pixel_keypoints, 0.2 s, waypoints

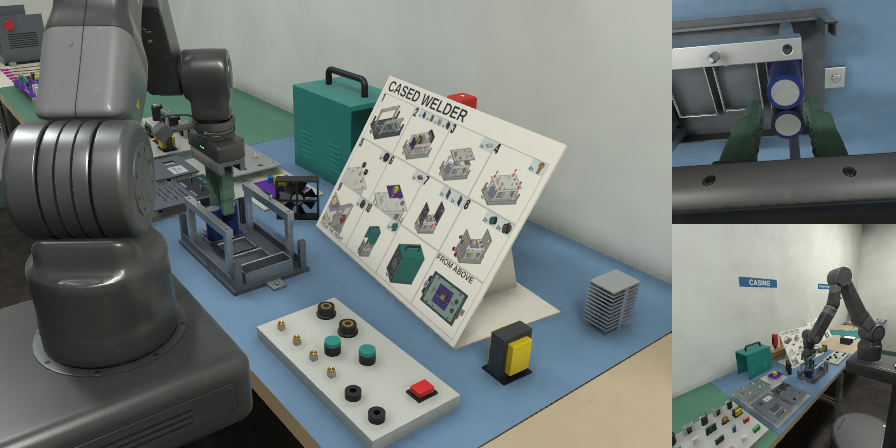R -196 -36 1129, 2 90 45, -57 -36 74, 35. Base. Camera 1339, 0 -90 -44

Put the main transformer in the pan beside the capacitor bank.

R384351474397461474384445477 B500500500
